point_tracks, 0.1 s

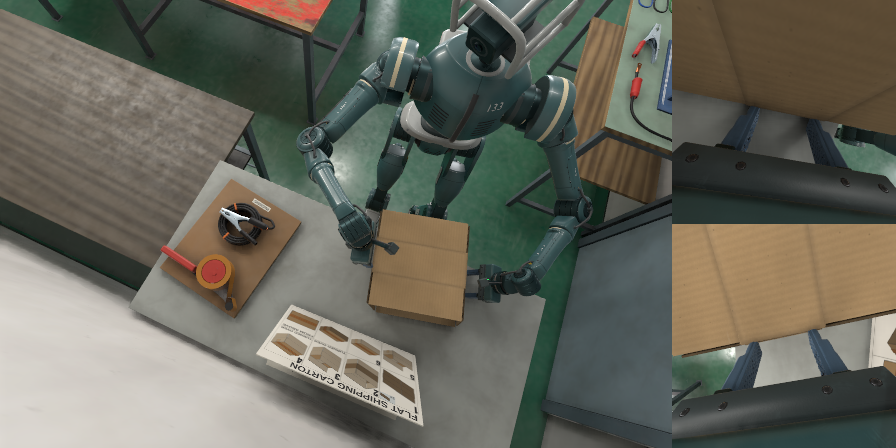R 100 84 1004, 27 36 89, -18 93 -32, 60. L 421 199 1157, -54 17 83, 18 -93 31, 60. Base. Camera 1162, 3 -31 -95
0: (361.1, 238.8, 0.897)
1: (371.9, 239.1, 1.017)
2: (367.6, 265.8, 0.992)
10: (495.9, 282.2, 1.057)
11: (463.5, 271.4, 1.169)
12: (461.8, 295.5, 1.144)
base: (0.000, 0.000, 0.000)

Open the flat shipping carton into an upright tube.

0: (370.5, 242.7, 0.916)
1: (385.0, 242.9, 1.030)
2: (381.1, 269.5, 1.004)
10: (497.0, 283.2, 1.070)
11: (461.0, 270.5, 1.169)
12: (459.1, 294.6, 1.144)
